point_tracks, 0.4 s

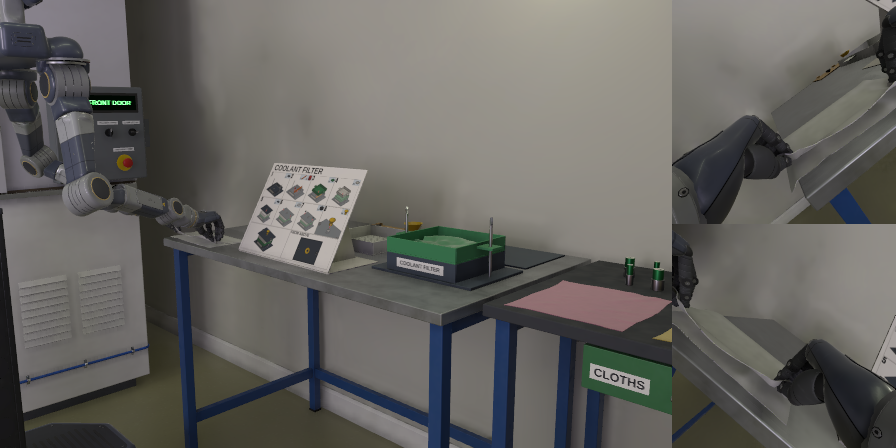R -404 43 2013, 22 75 63, 45 -65 62, 0, tips 12 44 124, 21 46 124, 2 50 127, -13 47 122, -27 49 109. L -564 16 2182, 51 80 33, -72 60 -34, 0, tips 13 -46 124, 22 -52 126, 3 -51 125, -13 -47 122, -28 -49 109. Base. Camera 1270, -1 -99 -17
0: (197.6, 207.9, 1.938)
1: (209.1, 238.1, 2.006)
2: (212.6, 234.0, 2.019)
3: (0.012, 0.044, 0.124)
4: (0.021, 0.046, 0.124)
5: (0.002, 0.050, 0.127)
6: (-0.013, 0.047, 0.122)
7: (-0.027, 0.049, 0.109)
10: (154.8, 200.1, 2.142)
11: (173.0, 229.3, 2.179)
12: (177.6, 225.9, 2.186)
13: (0.013, -0.046, 0.124)
14: (0.022, -0.052, 0.126)
15: (0.003, -0.051, 0.125)
16: (-0.013, -0.047, 0.122)
17: (-0.028, -0.049, 0.109)
base: (0.000, 0.000, 0.000)

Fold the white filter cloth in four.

0: (196.7, 208.3, 1.935)
1: (208.2, 238.6, 2.004)
2: (211.8, 234.5, 2.016)
3: (0.022, 0.085, 0.096)
4: (0.017, 0.023, 0.111)
5: (0.006, 0.034, 0.118)
10: (154.1, 200.3, 2.141)
11: (172.3, 229.5, 2.177)
12: (176.9, 226.1, 2.184)
13: (0.022, -0.087, 0.097)
14: (0.018, -0.025, 0.113)
15: (0.005, -0.038, 0.118)
17: (-0.028, -0.050, 0.109)
